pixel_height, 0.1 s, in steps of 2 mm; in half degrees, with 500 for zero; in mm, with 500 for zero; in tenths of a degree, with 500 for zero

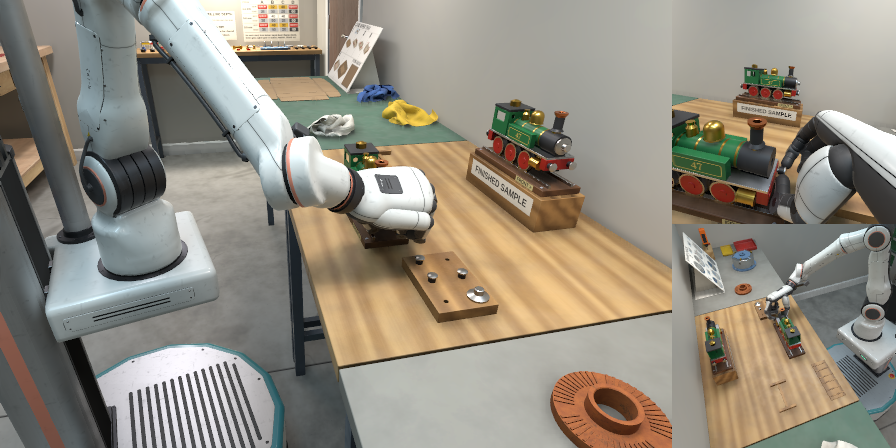R 116 370 677, 17 82 55, 96 -27 11, 2, tips 24 49 155, 26 82 157, 9 62 97, -14 59 86, -30 57 78. Base. Camera 1260, 0 48 88, 100 -1 0

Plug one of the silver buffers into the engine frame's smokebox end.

R398222445500500500498t501502499i500498499m500500500r500500500l501500500 B500500500
